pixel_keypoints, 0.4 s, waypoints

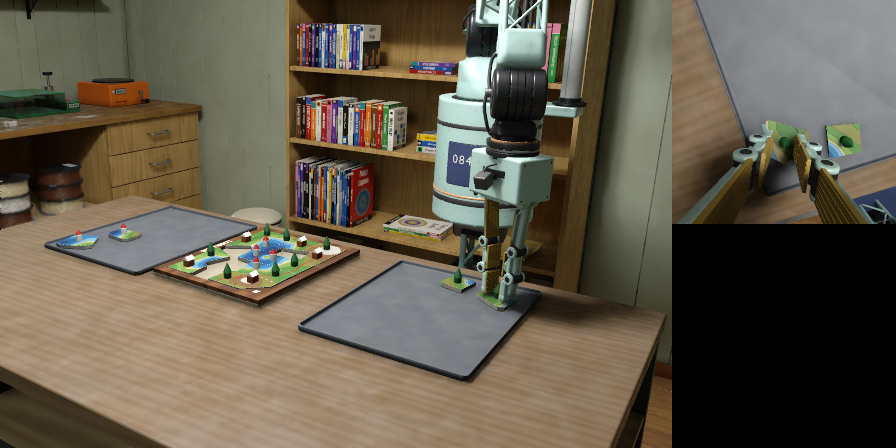R 296 107 1217, -2 95 30, -52 -27 81, 32. Camera 1298, 2 -96 -29

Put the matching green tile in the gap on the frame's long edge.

R667493500664589511657584490
